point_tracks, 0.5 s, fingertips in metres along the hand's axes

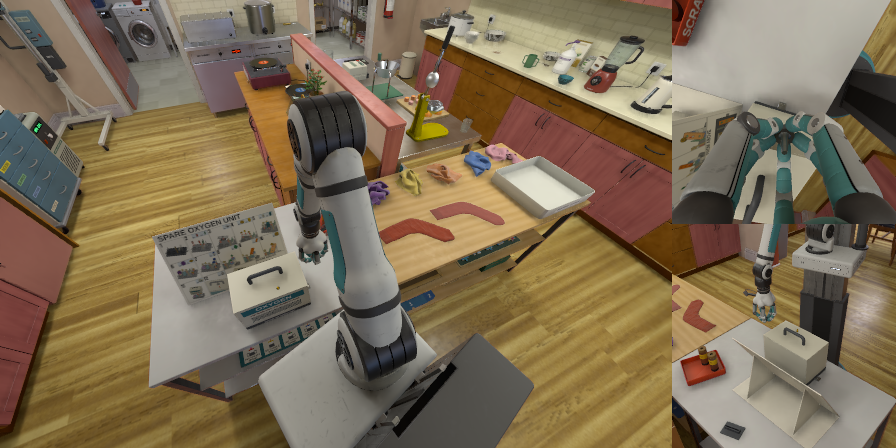R -86 122 949, 0 64 77, -21 75 -62, 20, tips 0 -16 146, 16 -5 146, 10 15 146, -11 15 146, -16 -6 146. Base. Camera 1018, 0 -64 -77
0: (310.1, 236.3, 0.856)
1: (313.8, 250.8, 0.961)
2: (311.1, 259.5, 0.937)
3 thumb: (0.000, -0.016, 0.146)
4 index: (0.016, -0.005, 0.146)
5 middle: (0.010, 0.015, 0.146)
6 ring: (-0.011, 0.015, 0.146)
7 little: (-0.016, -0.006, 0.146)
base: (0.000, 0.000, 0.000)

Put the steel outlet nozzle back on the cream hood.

0: (294.9, 244.1, 0.783)
1: (298.9, 260.6, 0.883)
2: (299.5, 266.7, 0.867)
3 thumb: (0.000, -0.001, 0.137)
4 index: (-0.005, 0.003, 0.133)
5 middle: (-0.001, -0.002, 0.133)
6 ring: (0.002, -0.004, 0.133)
7 little: (0.004, 0.003, 0.133)
